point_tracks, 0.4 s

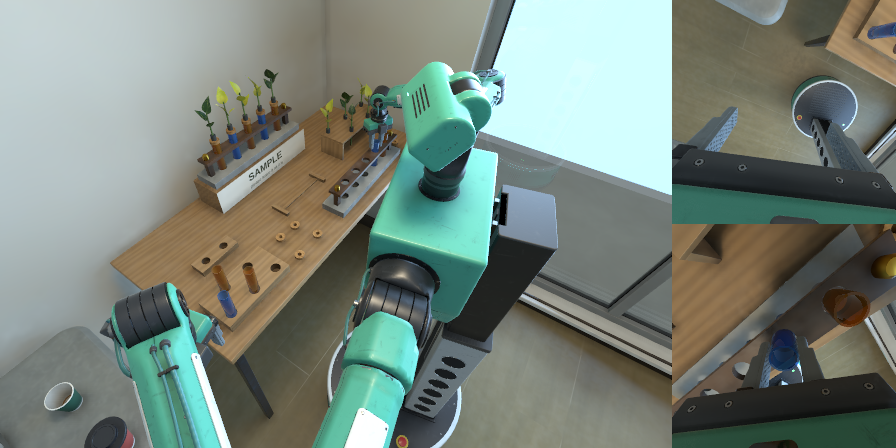R 166 -333 1459, -1 66 75, 89 -33 31, 31. L -241 258 612, 0 66 75, 35 -70 62, 110. Base. Camera 1852, 0 -66 -75
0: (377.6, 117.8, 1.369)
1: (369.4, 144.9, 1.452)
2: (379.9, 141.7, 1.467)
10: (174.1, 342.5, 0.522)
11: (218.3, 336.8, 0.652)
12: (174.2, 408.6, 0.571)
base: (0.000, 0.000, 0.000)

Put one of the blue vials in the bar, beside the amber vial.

0: (377.7, 118.6, 1.372)
1: (370.6, 145.2, 1.456)
2: (379.0, 142.6, 1.468)
10: (174.2, 342.7, 0.522)
11: (218.4, 336.9, 0.652)
12: (174.3, 408.8, 0.571)
